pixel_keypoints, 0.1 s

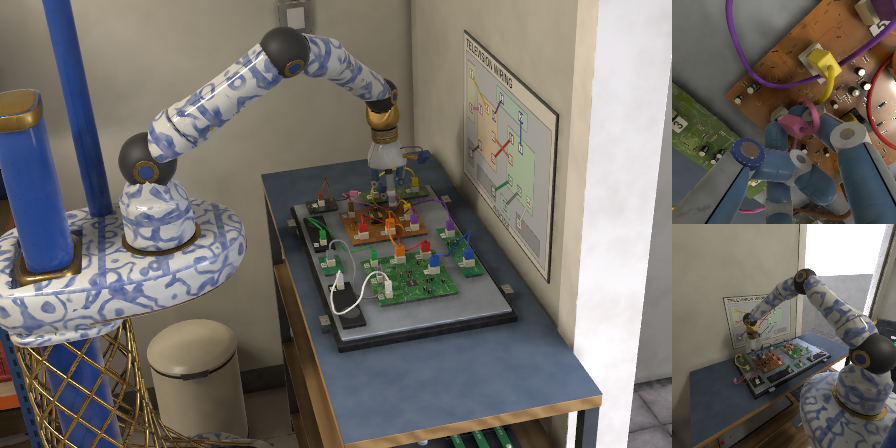R 126 -53 2123, 11 89 43, -86 31 -41, 16, tips 0 27 101, 13 5 150, -2 -6 141. Base. Camera 1053, -6 -87 -49

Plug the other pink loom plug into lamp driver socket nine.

R549392501557462499550466502t500500498i486493493m502505501 B500500500
